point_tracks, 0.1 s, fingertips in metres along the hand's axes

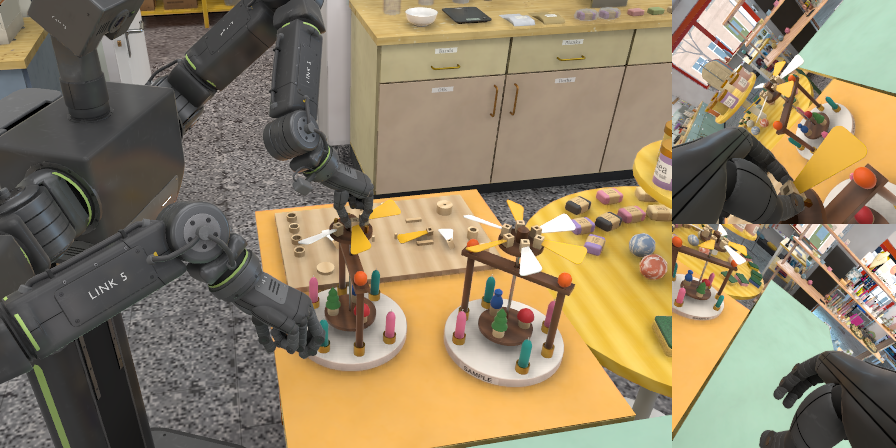R -61 152 807, 0 83 55, 100 5 -8, 30, tips 12 18 104, 20 61 105, 6 60 105, -8 34 55, -18 33 50. L 33 -4 1125, 3 78 63, -99 10 -8, 2, tips 14 -28 105, 13 -49 105, 6 -37 53, -8 -35 47, -18 -35 43. Base. Camera 909, -1 -83 -56
0: (281.8, 268.6, 0.741)
1: (266.8, 343.3, 0.809)
2: (306.1, 345.8, 0.806)
3 thumb: (0.012, 0.018, 0.104)
4 index: (0.020, 0.061, 0.105)
5 middle: (0.006, 0.060, 0.105)
6 ring: (-0.008, 0.034, 0.055)
7 little: (-0.018, 0.033, 0.050)
10: (352.9, 163.1, 1.050)
11: (347.5, 221.2, 1.124)
12: (360.2, 219.9, 1.126)
13 thumb: (0.014, -0.028, 0.105)
14 index: (0.013, -0.049, 0.105)
15 middle: (0.006, -0.037, 0.053)
16 ring: (-0.008, -0.035, 0.047)
17 little: (-0.018, -0.035, 0.043)
base: (0.000, 0.000, 0.000)

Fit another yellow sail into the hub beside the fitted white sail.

0: (282.0, 268.7, 0.741)
1: (266.8, 343.4, 0.809)
2: (306.3, 345.9, 0.805)
4 index: (0.020, 0.060, 0.105)
6 ring: (-0.009, 0.034, 0.055)
7 little: (-0.017, 0.033, 0.050)
10: (352.3, 164.3, 1.050)
11: (348.0, 221.7, 1.126)
12: (359.3, 220.5, 1.127)
13 thumb: (0.016, -0.046, 0.098)
14 index: (0.016, -0.033, 0.099)
15 middle: (0.005, -0.037, 0.053)
